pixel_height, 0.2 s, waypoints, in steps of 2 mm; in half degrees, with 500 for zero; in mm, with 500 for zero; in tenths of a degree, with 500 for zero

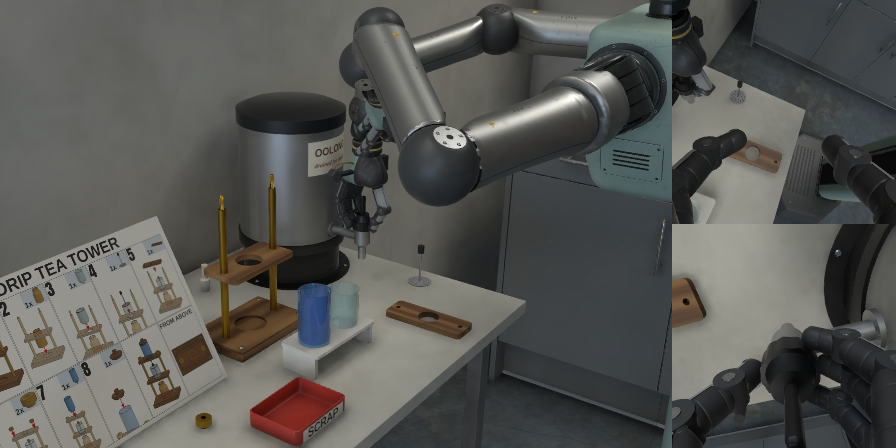R 67 687 1723, -1 100 0, -70 -1 72, 36, tips 0 -23 143, 23 21 145, 0 31 147, -23 21 144. L 143 442 1515, 41 65 64, 91 -24 -34, 54, tips 0 37 145, 23 -99 132, 0 -35 147, -23 -99 132. Base. Camera 1594, 1 37 93, 100 -1 0

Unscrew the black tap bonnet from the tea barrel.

R364220454500477500485t500516494i500492499m500480495r500494499 L414134576500500500501t500500500i500496496m500500500r500496496 B500500500
